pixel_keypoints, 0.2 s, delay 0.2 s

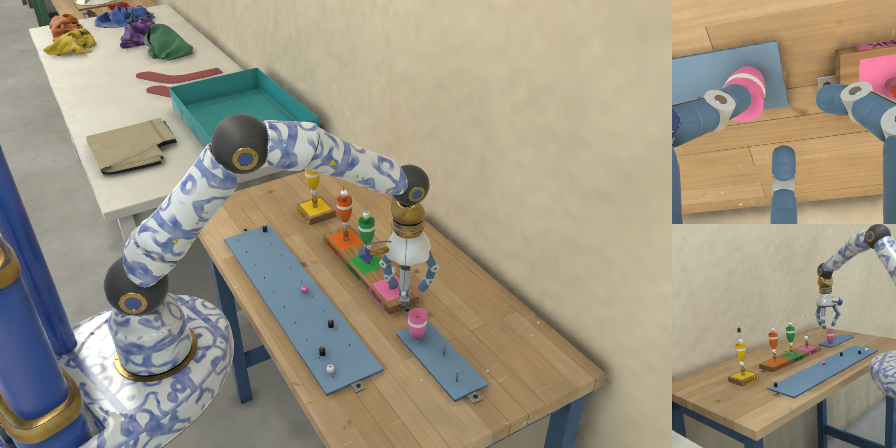R 147 134 1317, 5 82 57, 20 -57 80, 49, tips 0 -33 147, 28 16 147, -28 16 147. Base. Camera 979, -5 -82 -57

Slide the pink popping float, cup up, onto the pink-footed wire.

R582546484579634483582597487t500499500i501501500m499501500 B500500500
